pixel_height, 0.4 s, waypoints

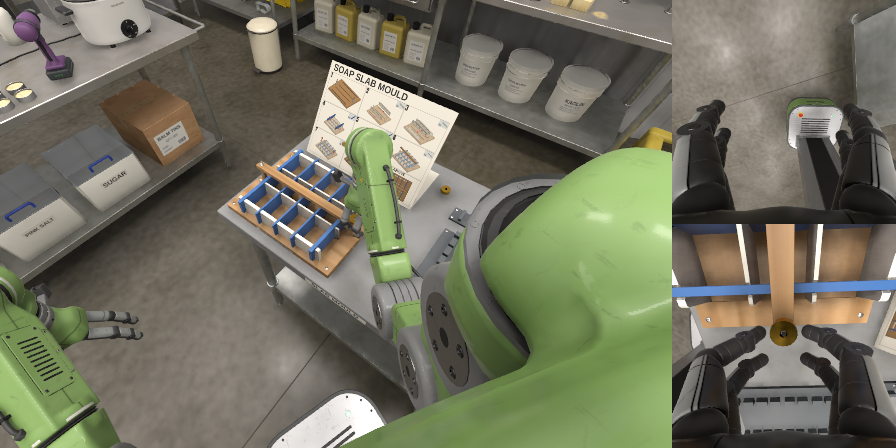R 66 684 478, 1 100 -1, 61 0 79, 39, tips 19 -27 146, 18 28 146, -18 27 146, -18 -27 146. L -468 645 153, 0 100 0, 84 0 55, 126, tips 18 74 147, 18 -74 147, -18 -74 147, -18 74 147. Base. Head -33 55. Camera 773, 0 82 57, 100 0 0

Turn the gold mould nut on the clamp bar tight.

R361219090501443501499t500500500i500500500m500500499r500500501 L094347128 B500500500
